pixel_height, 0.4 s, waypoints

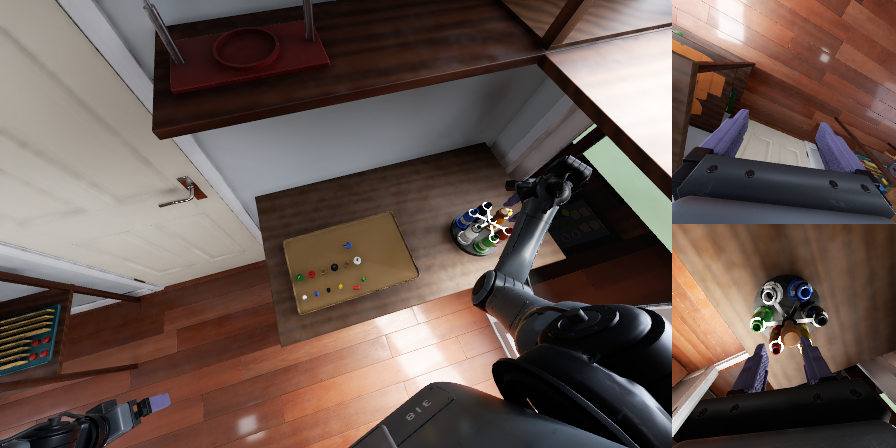R 580 712 370, 0 100 1, -1 -1 100, 46. L -447 691 -168, 0 100 0, -85 0 -52, 94. Base. Head -31 66. Camera 943, 0 91 41, 100 0 0

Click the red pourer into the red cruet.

R483220224500485500500 L140414252 B500500500 E501500
